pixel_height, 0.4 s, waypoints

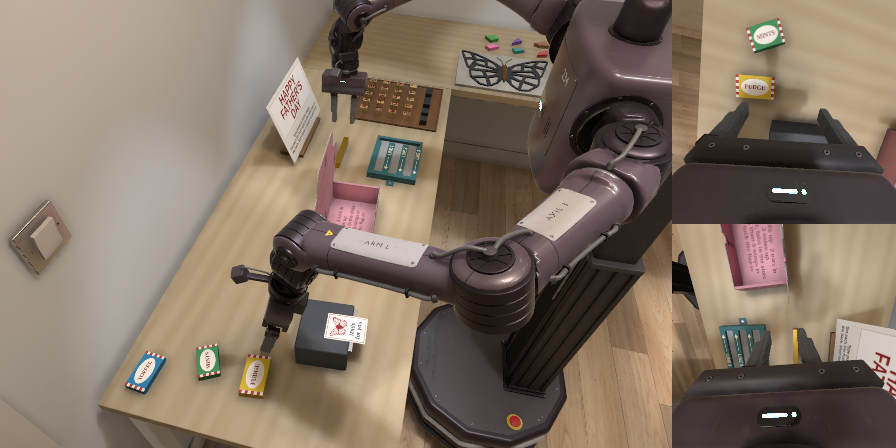R 37 725 1056, 0 98 -18, -98 4 20, 37. L -107 812 482, -27 96 4, 12 -1 99, 100. Base. Camera 939, 2 74 68, 100 -2 0

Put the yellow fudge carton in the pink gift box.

R343116215500500501500 L254357092499498492501 B500500500
